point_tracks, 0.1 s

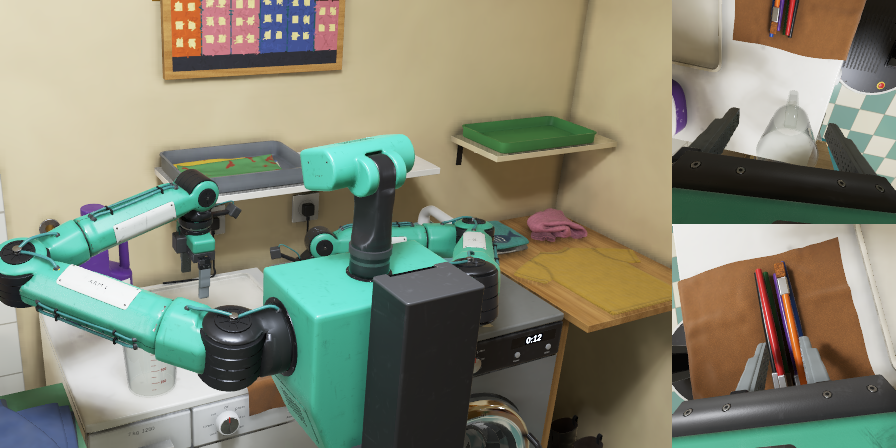R -135 226 1913, -48 87 12, -43 -35 83, 36. L -300 117 1709, -9 89 45, 47 44 -77, 101. Base. Camera 991, 5 -93 -38
0: (302.3, 274.7, 1.899)
1: (282.6, 323.4, 1.889)
2: (273.8, 312.8, 1.936)
10: (194.5, 228.2, 1.654)
11: (203.5, 292.6, 1.662)
12: (184.4, 264.5, 1.755)
base: (0.000, 0.000, 0.000)

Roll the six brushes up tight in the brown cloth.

0: (302.8, 265.9, 1.912)
1: (286.3, 315.4, 1.908)
2: (278.9, 304.6, 1.960)
10: (194.5, 228.2, 1.655)
11: (203.5, 292.5, 1.662)
12: (184.4, 264.5, 1.755)
